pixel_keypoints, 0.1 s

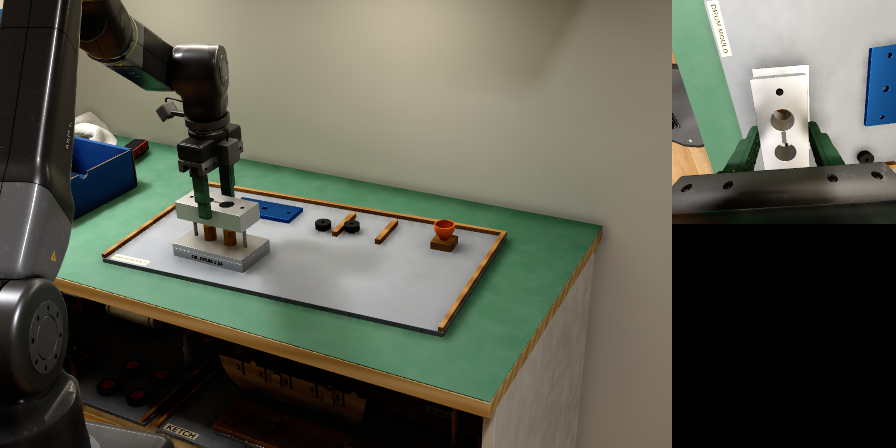R -193 -33 1474, 4 89 45, 48 -41 77, 54. Camera 720, -4 -89 -44

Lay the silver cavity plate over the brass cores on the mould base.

R373367502369482505392460499
